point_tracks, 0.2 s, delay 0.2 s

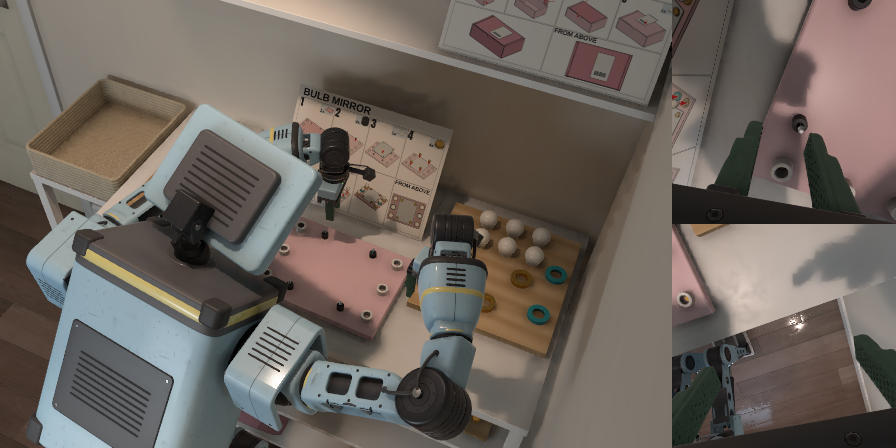R 201 158 1495, -2 68 74, 85 40 -34, 110. L -7 -36 1883, -2 67 74, -31 70 -64, 36. Base. Camera 1470, 2 -68 -74
0: (444.5, 264.0, 1.407)
1: (407.7, 288.4, 1.517)
2: (466.5, 317.2, 1.473)
10: (333.0, 174.2, 1.793)
11: (328.6, 216.4, 1.865)
12: (335.5, 200.9, 1.900)
base: (0.000, 0.000, 0.000)

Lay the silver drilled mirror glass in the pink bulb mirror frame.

0: (444.5, 264.3, 1.406)
1: (407.7, 288.6, 1.517)
2: (466.5, 317.4, 1.472)
10: (332.9, 174.4, 1.792)
11: (328.6, 216.6, 1.864)
12: (335.6, 201.1, 1.899)
base: (-0.003, 0.035, 0.124)
